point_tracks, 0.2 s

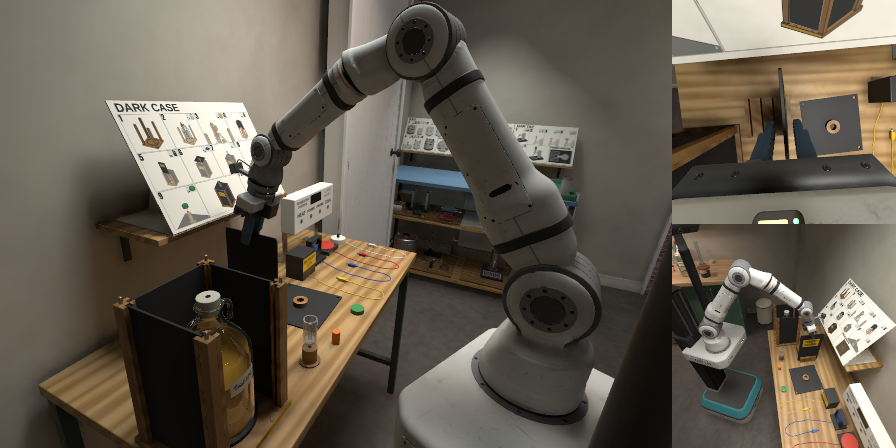R -208 31 843, -31 84 44, 43 -29 86, 24. Base. Camera 586, 4 -94 -34
0: (260.0, 192.3, 0.790)
1: (243.5, 238.8, 0.825)
2: (254.9, 233.0, 0.862)
base: (0.000, 0.000, 0.000)

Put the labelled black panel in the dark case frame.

0: (259.8, 193.3, 0.791)
1: (243.2, 239.7, 0.826)
2: (254.7, 233.8, 0.863)
